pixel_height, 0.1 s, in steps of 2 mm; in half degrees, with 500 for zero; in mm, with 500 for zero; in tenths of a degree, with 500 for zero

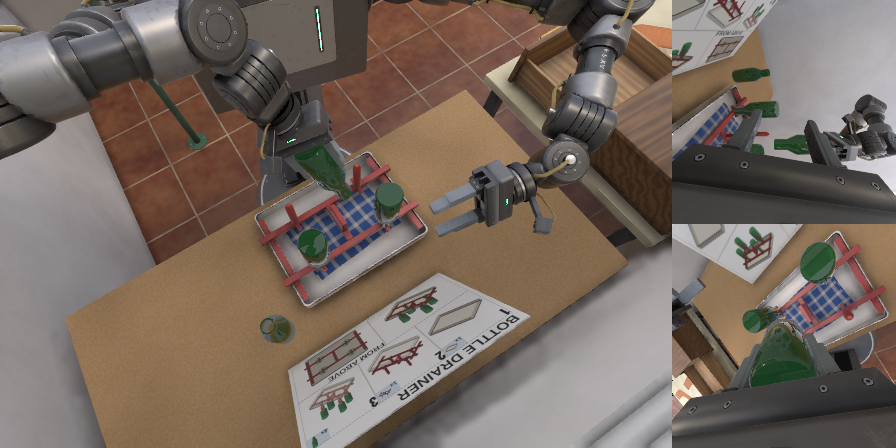R -55 564 316, 37 92 -10, -93 35 -13, 57. L 149 590 221, -91 18 -37, -29 -92 26, 60. Base. Camera 1678, -5 94 34, 100 5 0

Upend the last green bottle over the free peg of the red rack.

R290173546508499528490 L411237536478515488500
